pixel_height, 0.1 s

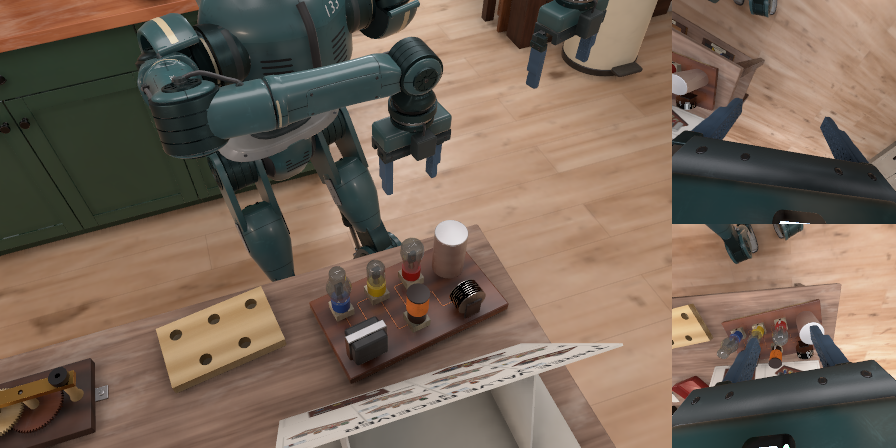R 70 656 656, 0 100 0, 91 0 42, 70. L 338 590 838, 0 100 0, 83 0 55, 110. Base. Camera 884, -6 76 65, 100 7 0

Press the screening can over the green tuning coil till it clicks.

done
